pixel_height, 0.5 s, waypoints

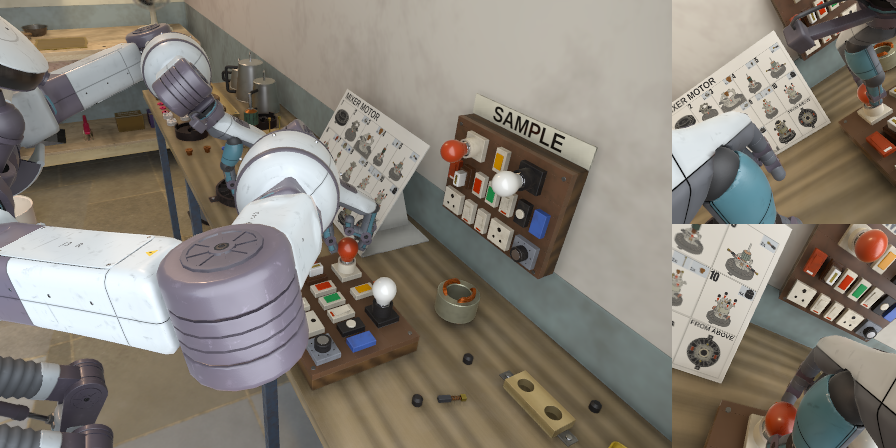R 46 571 814, -1 100 2, 98 1 18, 22, tips 21 30 153, 22 88 154, 9 56 79. L -164 514 944, 0 100 0, -89 0 -45, 31, tips 21 -23 153, 21 -93 155, 9 -55 93. Camera 686, 2 54 84, 100 -4 0

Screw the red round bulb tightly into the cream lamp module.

R347245109498567500485t504523495i503480495m500500500 L252185170500499499501t500501500i500500500m500500500
